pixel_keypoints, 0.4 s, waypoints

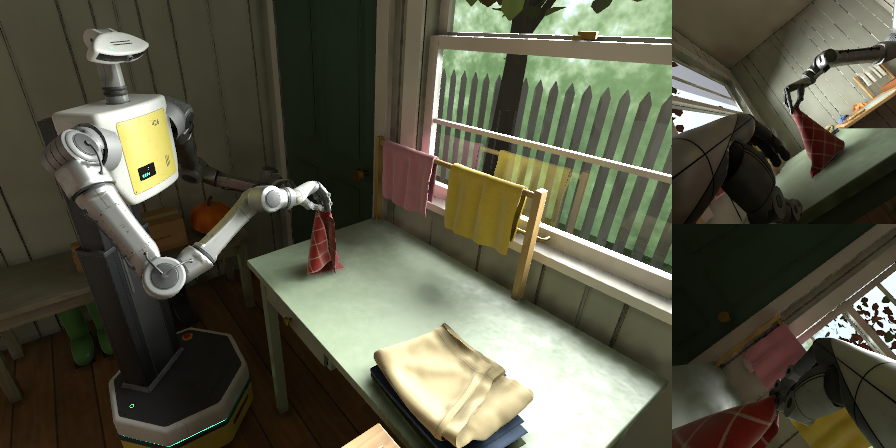R -39 -53 1315, 60 54 59, 43 -84 32, 0, tips 18 48 134, 27 57 137, 7 48 133, -11 46 128. L -188 -77 1659, 43 87 -24, -36 41 84, 50, tips 13 -17 134, 25 -84 135, 7 -84 135, -11 -84 131. Base. Camera 1598, -2 -89 -46

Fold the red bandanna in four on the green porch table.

R457451510480486509482478509t505537477i490472486m498493496r500500500 L442434500451475497456466503t500501500i500499500m500499500r500500500 B500500500
